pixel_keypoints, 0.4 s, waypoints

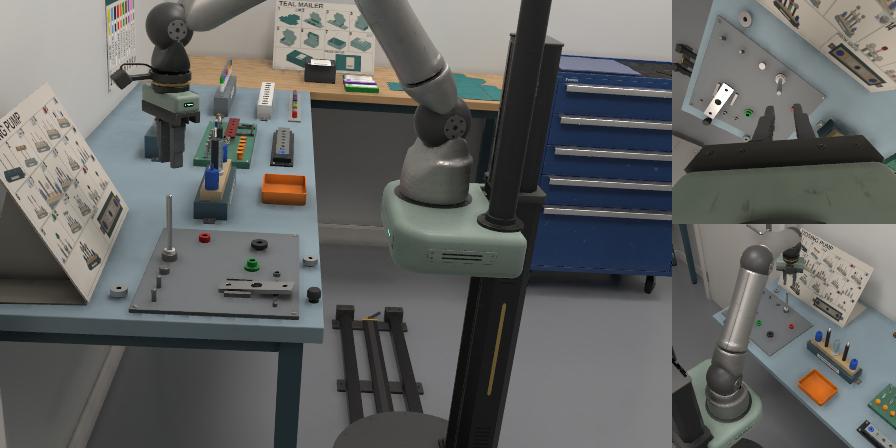R -286 -115 1337, -7 92 37, -68 -32 66, 27. Base. Camera 598, 7 -93 -37

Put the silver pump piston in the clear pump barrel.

R332332502339438503326428500 B500500500
